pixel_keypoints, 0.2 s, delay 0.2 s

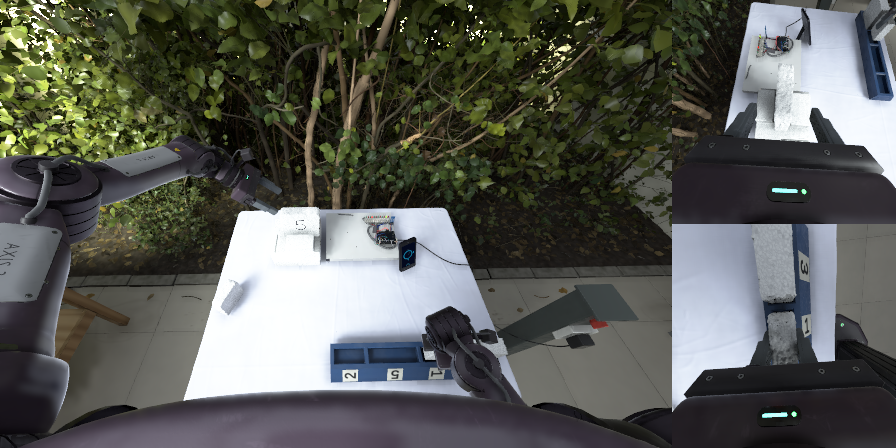R 271 328 640, 25 60 76, 2 78 -62, 31. L -186 -72 751, 71 43 56, 2 78 -62, 77. Base. Camera 804, 0 -62 -78

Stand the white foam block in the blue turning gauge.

R605671521599674514604700522 L411445535443492535447458532 B500500500
